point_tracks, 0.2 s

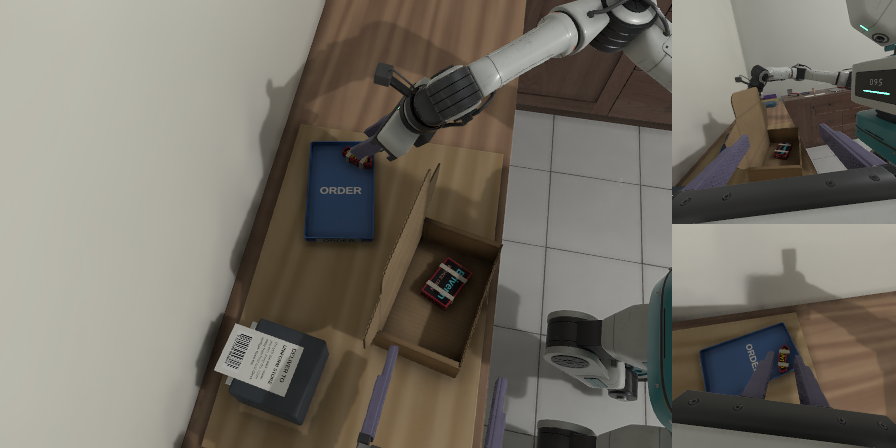R 53 -145 1006, -42 13 90, 54 -76 36, 37. L 139 191 725, 31 -79 54, 95 25 -19, 128. Base. Camera 917, -5 -46 -89
0: (400.1, 122.0, 0.899)
1: (356.4, 153.0, 0.996)
2: (373.1, 130.5, 1.017)
10: (422.6, 467.1, 0.661)
11: (502.0, 389.2, 0.711)
12: (387.8, 355.1, 0.739)
base: (0.000, 0.000, 0.000)

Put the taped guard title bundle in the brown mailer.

0: (396.0, 128.9, 0.920)
1: (353.7, 158.9, 1.017)
2: (369.9, 136.6, 1.038)
10: (422.6, 467.0, 0.661)
11: (502.0, 389.1, 0.711)
12: (387.8, 355.0, 0.739)
